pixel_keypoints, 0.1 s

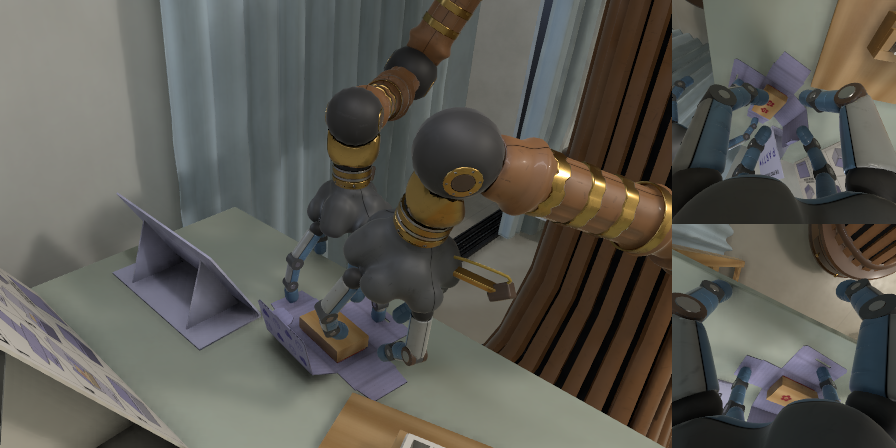R 19 88 949, -3 85 52, 47 47 -75, 180, tips 0 -100 179, 100 0 179, 0 100 179, -100 0 179. L 46 121 714, -22 65 72, 38 74 -55, 66, tips 0 43 179, 43 0 179, 0 -43 179, -43 0 179. Camera 568, 4 -87 -50

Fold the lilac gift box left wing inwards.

R512498503487539502539635520t500499500i500500500m499489502r507501502 L584593507566714515530623505t500501500i500500500m500500500r500500500
